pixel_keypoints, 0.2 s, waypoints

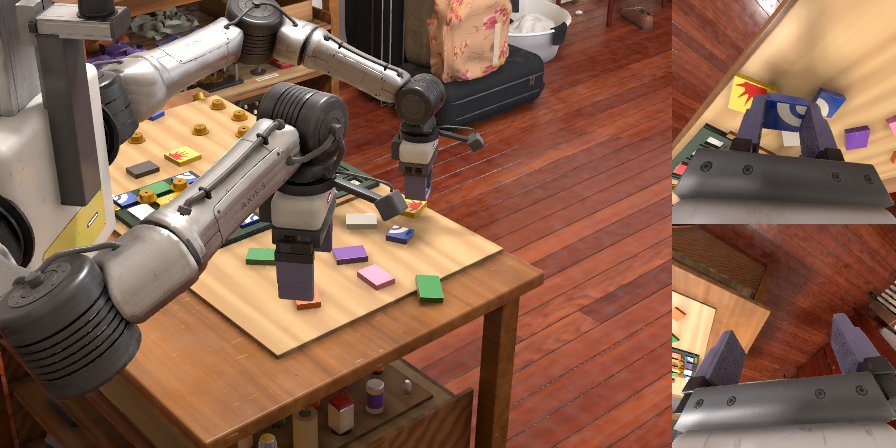R -33 45 1208, 1 87 49, -18 49 -86, 94. L 150 -67 1967, 1 87 49, -27 48 -84, 39. Base. Camera 991, -1 -87 -49

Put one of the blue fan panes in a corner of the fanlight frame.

R467415500 L559338523559435524557417521 B500500500
